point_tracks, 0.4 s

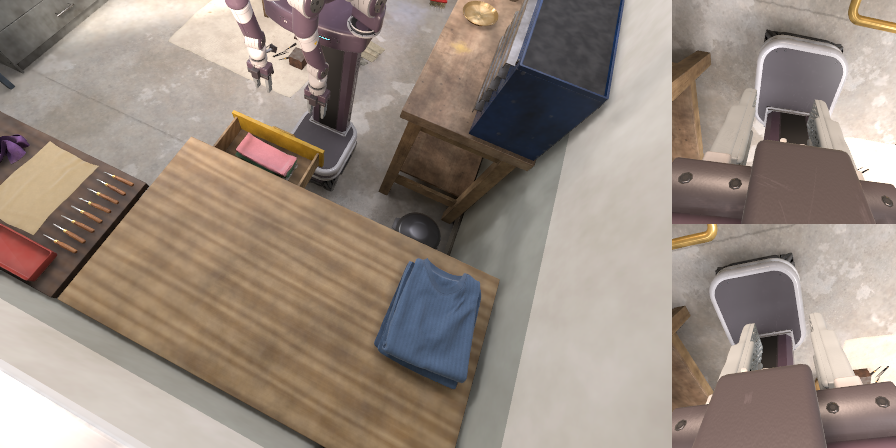R -316 -602 1328, -7 36 93, -90 -42 9, 46. L -82 -481 1303, -7 37 93, -90 -43 10, 49. Base. Camera 1884, 7 -36 -93
0: (258.4, 61.7, 1.216)
1: (269.4, 88.2, 1.324)
2: (256.1, 82.4, 1.331)
10: (316.4, 89.0, 1.192)
11: (308.8, 107.7, 1.306)
12: (323.1, 114.0, 1.299)
base: (0.000, 0.000, 0.000)

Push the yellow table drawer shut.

0: (262.5, 62.2, 1.220)
1: (271.5, 88.5, 1.327)
2: (260.4, 85.9, 1.328)
10: (320.1, 89.2, 1.183)
11: (311.9, 108.1, 1.297)
12: (326.3, 114.5, 1.291)
